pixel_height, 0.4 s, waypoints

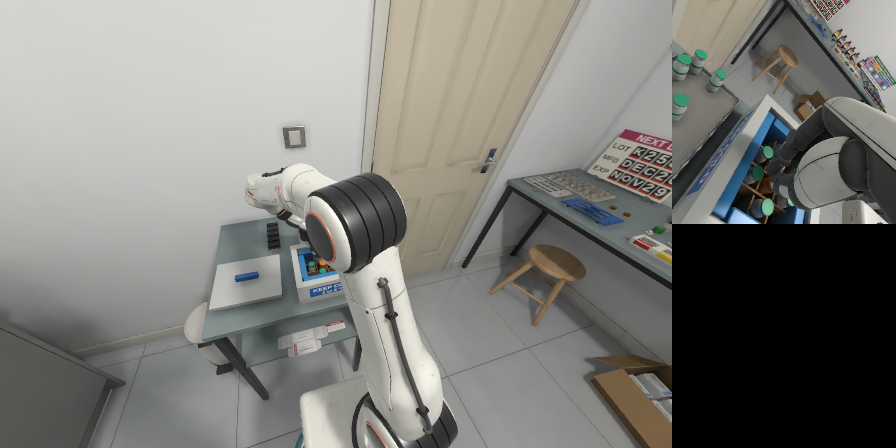R -62 585 534, 6 99 -16, 97 -1 26, 0, tips 21 59 176, 34 73 178, 9 73 177, -14 59 85, -30 57 78. Base. Camera 710, 0 65 76, 100 0 0

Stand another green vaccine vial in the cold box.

R314250116500500499500t500504499i499499499m500499499r500500500l501500500 B500500500
